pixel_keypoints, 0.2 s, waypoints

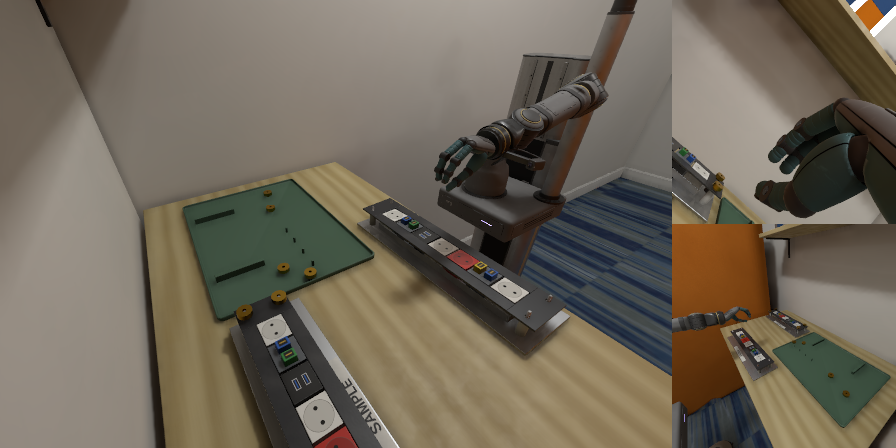R 199 -76 551, -60 80 6, -60 -40 -69, 18, tips 13 24 104, 18 54 105, 3 54 105. Base. Camera 453, -3 -83 -55

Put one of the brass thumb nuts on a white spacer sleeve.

R654351501614439498608426504t500500499i500499500 B512504500
